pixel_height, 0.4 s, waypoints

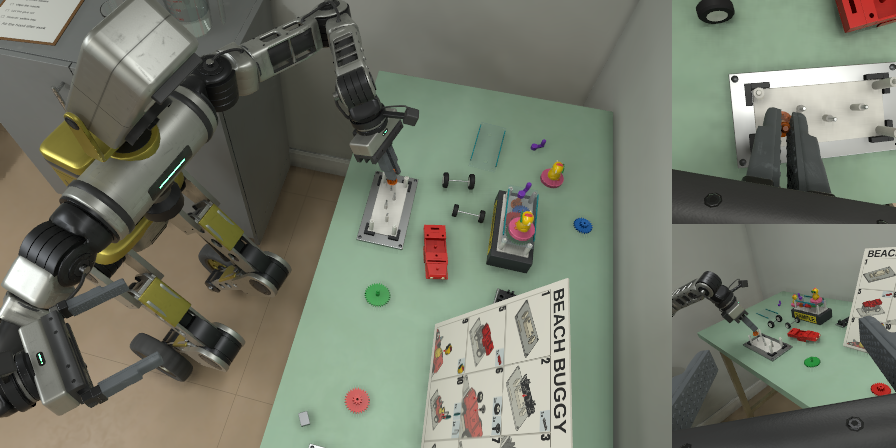R -266 650 248, 84 7 54, 54 -4 -84, 110. L 106 888 665, 37 90 -24, -53 0 -85, 7. Base. Camera 961, -1 85 52, 100 1 0

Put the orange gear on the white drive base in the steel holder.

L391175059500500500493 B500500500
